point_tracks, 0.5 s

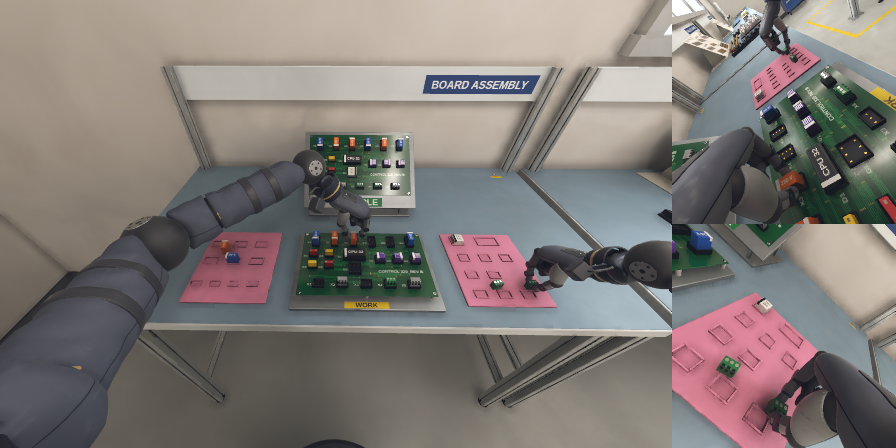R 464 136 583, 0 74 68, -12 -67 73, 2, tips 15 33 124, 16 57 125, 6 44 71, -9 40 63, -21 39 57. L 46 31 656, 0 74 67, -100 2 -2, 3, tips 16 -34 124, 16 -60 125, 7 -45 63, -10 -43 56, -22 -42 50. Base. Camera 516, 0 -74 -67
0: (564.7, 246.5, 0.501)
1: (536.0, 284.9, 0.574)
2: (529.4, 276.9, 0.591)
3: (0.015, 0.033, 0.124)
4: (0.016, 0.057, 0.125)
5: (0.006, 0.044, 0.071)
6: (-0.009, 0.040, 0.063)
7: (-0.021, 0.039, 0.057)
10: (355.0, 197.9, 0.576)
11: (348.2, 234.7, 0.656)
12: (356.8, 234.5, 0.656)
13: (0.016, -0.034, 0.124)
14: (0.016, -0.060, 0.125)
15: (0.007, -0.045, 0.063)
16: (-0.010, -0.043, 0.056)
17: (-0.022, -0.042, 0.050)
base: (0.000, 0.000, 0.000)

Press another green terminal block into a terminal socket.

0: (568.9, 233.6, 0.476)
1: (537.9, 275.1, 0.550)
2: (531.7, 267.8, 0.564)
3: (0.016, 0.046, 0.120)
4: (0.018, 0.046, 0.121)
5: (0.006, 0.044, 0.066)
6: (-0.010, 0.040, 0.058)
7: (-0.021, 0.040, 0.053)
10: (355.2, 196.3, 0.573)
11: (347.5, 233.5, 0.653)
12: (358.0, 233.3, 0.654)
13: (0.016, -0.032, 0.124)
14: (0.016, -0.062, 0.125)
15: (0.007, -0.044, 0.063)
17: (-0.021, -0.041, 0.051)
